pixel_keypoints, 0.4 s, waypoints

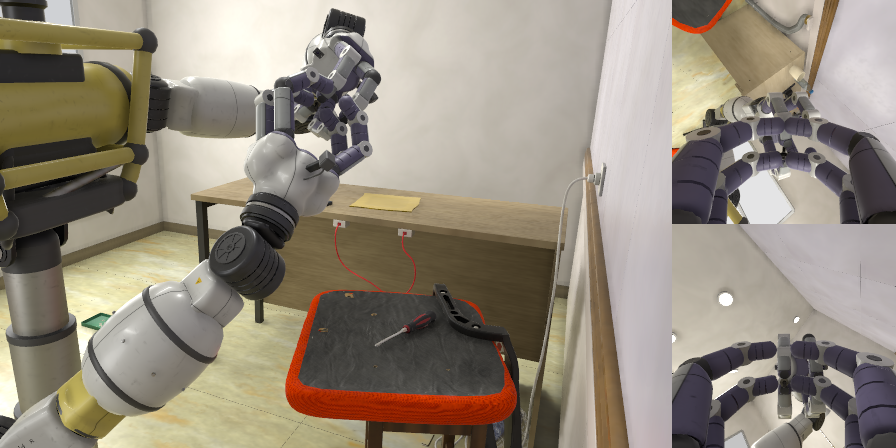R -12 -223 899, 34 -83 43, 73 53 43, 19, tips 29 -23 211, 29 22 211, -29 22 210, -29 -22 210. L -13 -197 938, -9 71 -70, 68 -48 -56, 0, tips 29 12 210, 29 -11 210, -29 -15 210, -29 15 210. Camera 1274, 1 -96 -28

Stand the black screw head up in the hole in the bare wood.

R465397483484307485498325483t500500500i500500500m500499500r500500500 L503282542499328549492337550t500499499i500501499m500502499r500498500
